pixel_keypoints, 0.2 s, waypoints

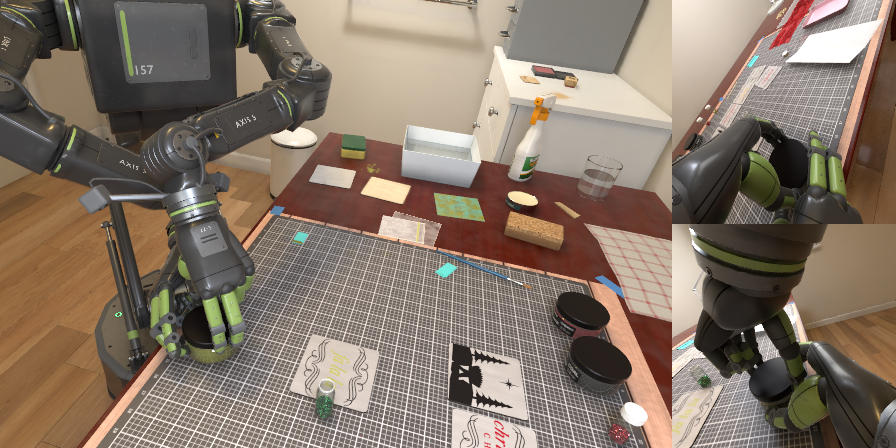R -171 144 597, 58 81 -11, -55 28 -79, 74, tips 15 12 125, 26 112 121, 6 89 125, -9 41 57, -21 40 52. L -164 128 577, -7 83 55, -60 -48 64, 67, tips 16 -7 124, 24 -89 125, 6 -89 125, -10 -43 56, -22 -42 51. Camera 479, 10 -84 -54

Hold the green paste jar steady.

R329550499396636490352677510t500528494i500500500m500475495r500500500l500500500 L368538504365619496388670514t499470496i499516500m500515498r500501501l501501501
